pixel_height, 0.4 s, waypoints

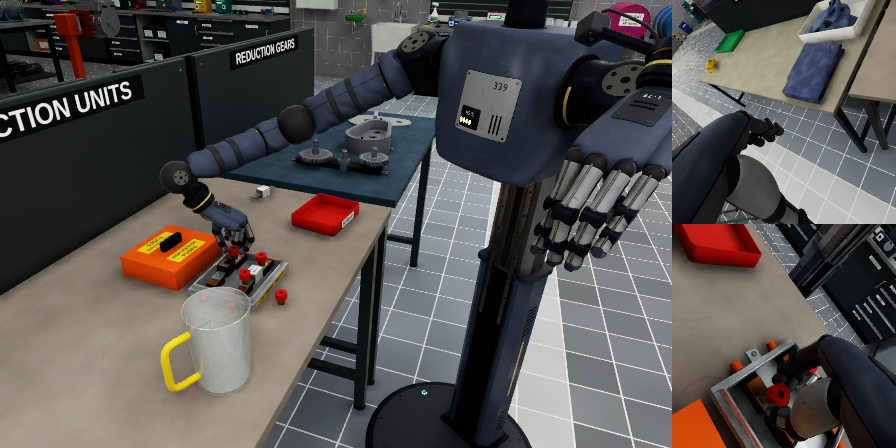R -237 595 962, 0 100 0, 99 0 11, 20, tips 16 28 124, 24 63 125, 6 64 125, -10 43 56, -22 42 51. L 243 213 391, 0 100 0, 82 0 58, 96, tips 15 12 123, 21 -106 124, 4 -106 125, -13 -107 122, -28 -104 102. Base. Camera 659, 1 48 88, 100 -2 0

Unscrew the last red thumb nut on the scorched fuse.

R233246064500495500508t500495501i500505500m500504500r500500500l500499500 L581227446500500500500 B500500500
